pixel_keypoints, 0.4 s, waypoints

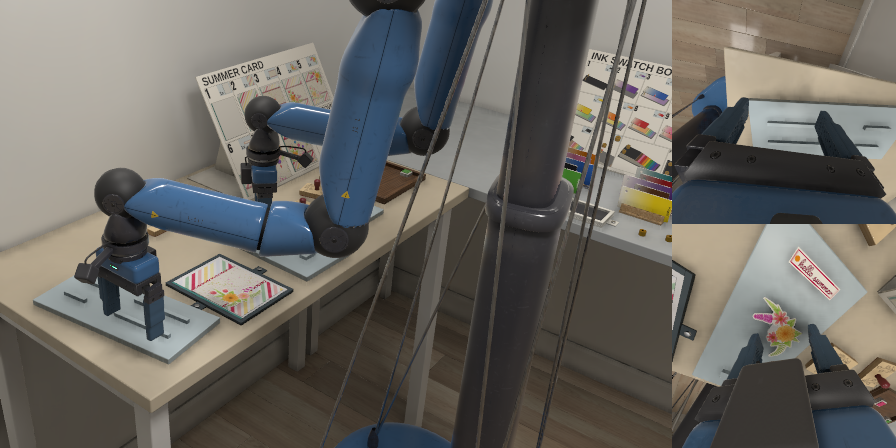R -155 -21 1633, -5 88 48, -16 -48 86, 66. L -327 151 1236, -5 88 47, -80 -32 51, 94. Base. Camera 810, 5 -88 -48

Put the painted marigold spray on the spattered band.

R428415503428506503425477503 B500500500
